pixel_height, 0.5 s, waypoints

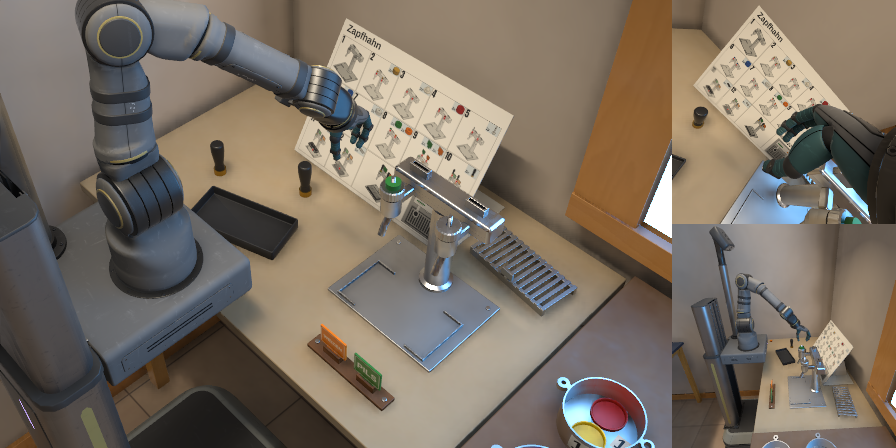R 28 953 1065, -7 100 2, 67 3 74, 38, tips 12 14 105, 20 65 106, 6 64 105. Base. Camera 1198, 1 73 68, 100 -1 0

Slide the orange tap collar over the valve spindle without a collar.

R263133168503456507501t500500500i500500500m500500500 B500500500
